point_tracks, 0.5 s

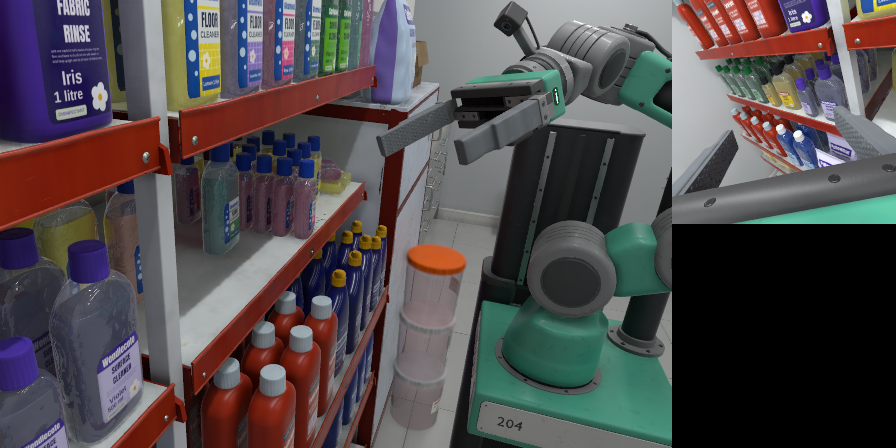R 89 -79 509, -80 46 -39, -51 -17 84, 110. Camera 406, 6 -93 -37
0: (504.7, 100.3, 0.556)
1: (472.2, 147.0, 0.455)
2: (385.8, 141.4, 0.564)

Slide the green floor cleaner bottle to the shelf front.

0: (437.3, 122.2, 0.626)
1: (373.9, 174.8, 0.547)
2: (334.3, 154.0, 0.664)
